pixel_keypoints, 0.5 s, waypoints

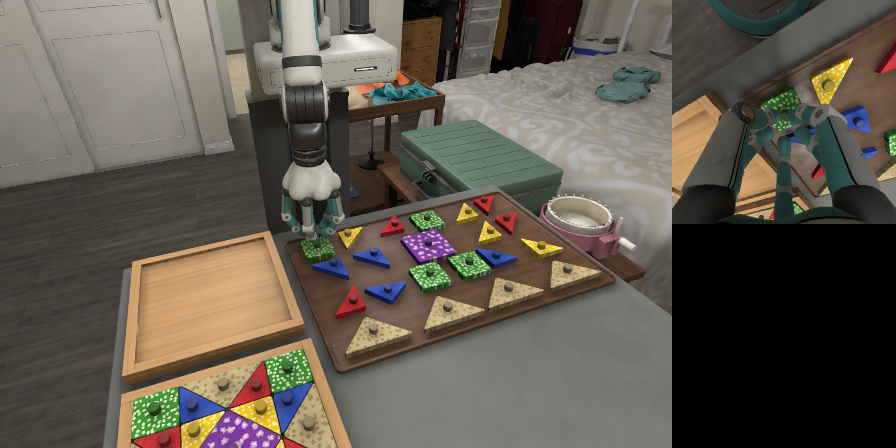R -41 8 812, 4 81 58, 46 50 -73, 27, tips 0 -21 146, 20 -6 146, 13 17 146, -13 17 146, -20 -7 146. Base. Camera 537, -4 -82 -58

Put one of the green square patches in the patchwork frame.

R475447524476516517484531527t500505500i496501500m497496500r503496500l504502500
